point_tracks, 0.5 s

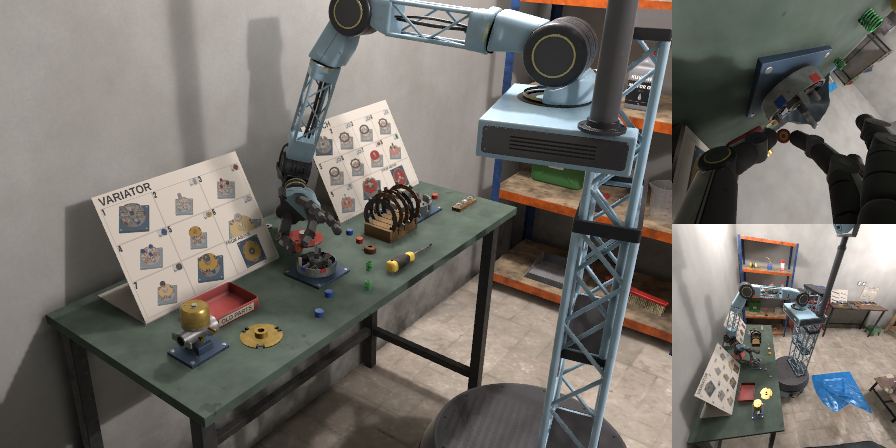R -94 47 1717, 8 74 -67, 77 -47 -43, 15, tips 0 -21 176, 30 100 173, 0 18 178, -30 101 173. Camera 832, 0 -91 -42
0: (295.9, 207.2, 1.797)
1: (292.8, 244.6, 1.724)
2: (303.1, 238.2, 1.709)
3: (0.000, -0.021, 0.176)
4: (0.030, 0.100, 0.173)
5: (0.000, 0.018, 0.178)
6: (-0.030, 0.101, 0.173)

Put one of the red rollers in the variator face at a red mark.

0: (295.2, 213.4, 1.801)
1: (295.1, 248.4, 1.722)
2: (301.3, 244.6, 1.714)
3: (0.000, -0.018, 0.175)
4: (0.030, 0.107, 0.170)
5: (0.000, 0.014, 0.176)
6: (-0.030, 0.107, 0.170)
